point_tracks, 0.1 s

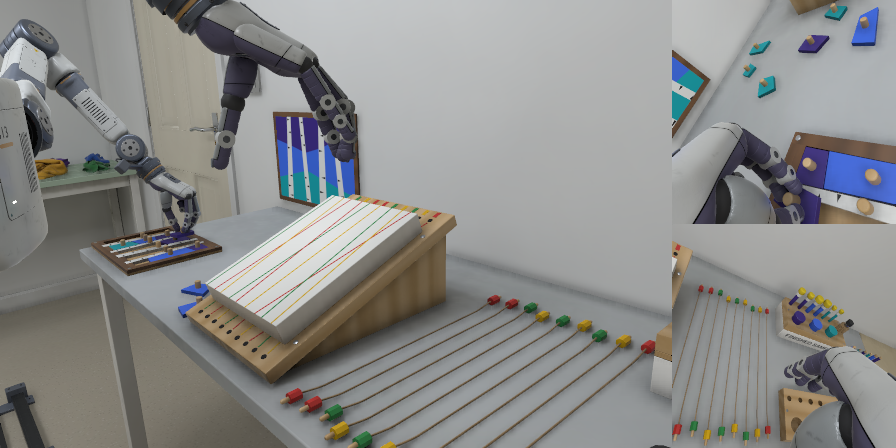R -53 -70 511, 5 96 26, 97 -11 22, 96, tips 15 -12 123, 21 106 124, 4 106 125, -13 107 122, -28 104 102. L -385 6 1313, 7 96 25, -99 5 9, 6, tips 15 -34 124, 24 -54 125, 7 -56 125, -9 -40 64, -22 -39 57. Base. Camera 397, -5 -96 -27
0: (270.1, 19.9, 0.479)
1: (220.2, 156.0, 0.499)
2: (338.2, 146.1, 0.524)
3: (0.015, -0.012, 0.123)
4: (0.021, 0.106, 0.124)
5: (0.004, 0.106, 0.125)
6: (-0.013, 0.107, 0.122)
7: (-0.028, 0.104, 0.102)
10: (174.5, 178.1, 1.282)
11: (176.4, 225.6, 1.314)
12: (186.5, 225.1, 1.312)
13: (0.015, -0.034, 0.124)
14: (0.024, -0.054, 0.125)
15: (0.007, -0.056, 0.125)
16: (-0.009, -0.040, 0.064)
17: (-0.022, -0.039, 0.057)
base: (0.000, 0.000, 0.000)

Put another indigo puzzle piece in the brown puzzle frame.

0: (270.9, 20.3, 0.479)
1: (220.8, 156.4, 0.499)
2: (338.9, 146.6, 0.524)
10: (177.0, 179.4, 1.293)
11: (179.0, 226.6, 1.323)
12: (188.9, 225.7, 1.324)
13: (0.015, -0.036, 0.124)
14: (0.024, -0.054, 0.126)
15: (0.006, -0.056, 0.125)
16: (-0.009, -0.041, 0.064)
17: (-0.021, -0.039, 0.058)
